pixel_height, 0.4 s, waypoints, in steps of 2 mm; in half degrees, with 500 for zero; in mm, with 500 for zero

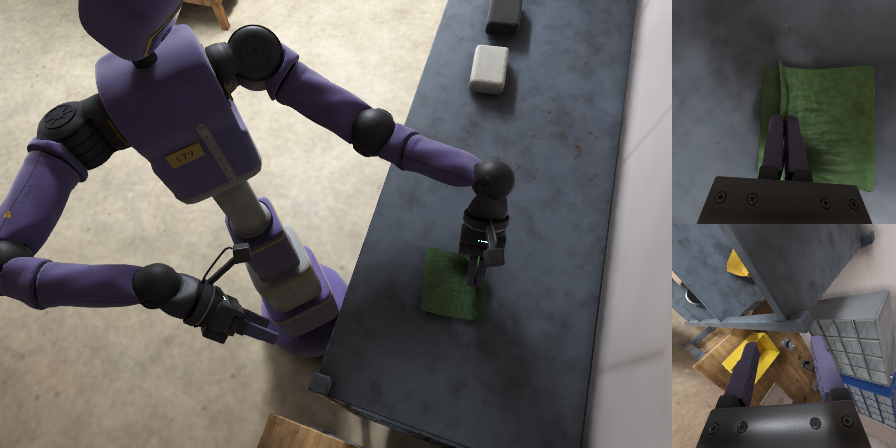R -187 701 150, 74 64 -23, 45 -71 -54, 48. L 158 760 240, -10 76 -64, -97 6 22, 3. Camera 2189, -10 90 42, 99 11 0

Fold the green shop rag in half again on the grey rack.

R267329744 L476280712501500500515
